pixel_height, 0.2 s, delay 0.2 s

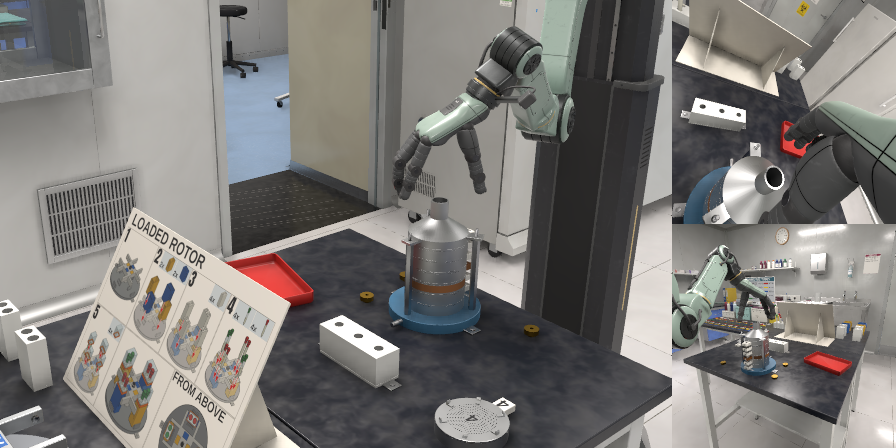R 187 501 1385, 0 100 0, -99 0 -15, 115, tips 20 -13 147, 28 125 149, 5 125 150, -17 126 146. Base. Camera 749, 0 38 92, 100 0 0

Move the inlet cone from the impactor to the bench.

R440218189500499500500t500500500i500500500m500500500r500500500 B500500500
